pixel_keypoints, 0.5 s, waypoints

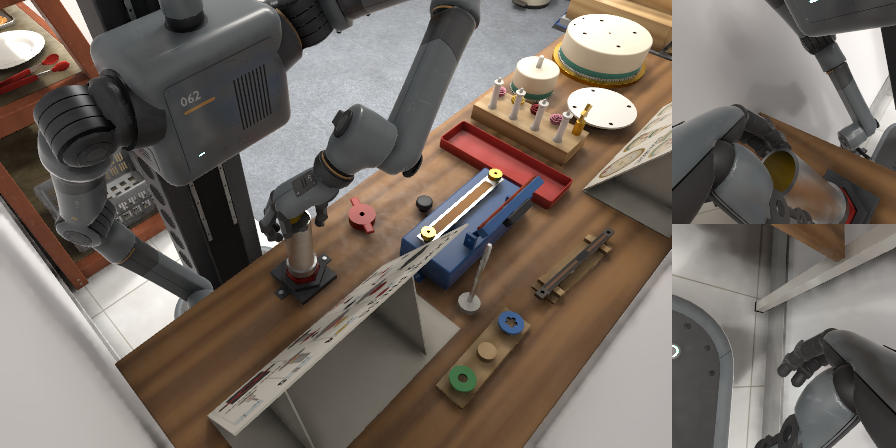R -344 363 1334, -27 29 92, 6 96 -28, 66, tips 16 5 124, 27 88 125, 6 88 125, -13 40 67. L -66 2 859, 1 61 79, 96 -23 17, 59, tips 17 -9 124, 27 -85 125, 6 -85 125, -13 -40 67. Base. Camera 1621, -2 -64 -77

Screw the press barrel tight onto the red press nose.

R374696500372673501372726499t500500500i500500500m500500500r500500500 L456429500480492500442508500t500495500i500505500m500505500r500499500
